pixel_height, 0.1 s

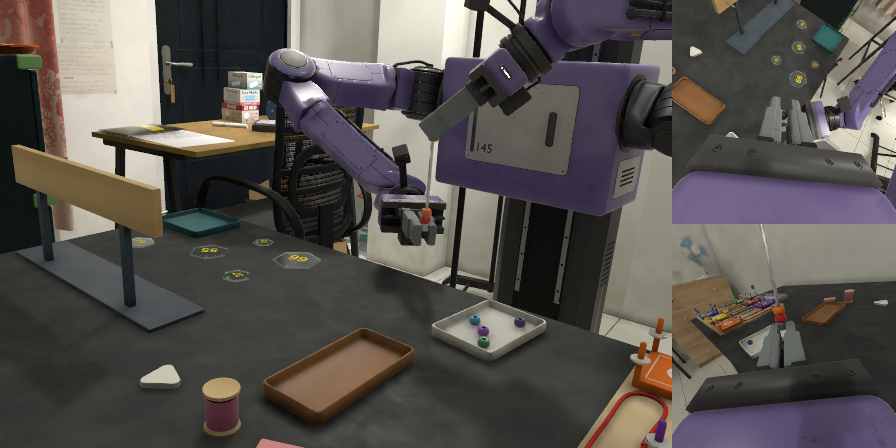R 129 235 751, 5 0 -100, -100 0 -5, 9. L 128 88 740, -71 67 19, 24 -2 97, 13. Camera 320, 1 29 96, 100 -4 0

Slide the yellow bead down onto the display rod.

R423232086500500500492 L431132223500500501496
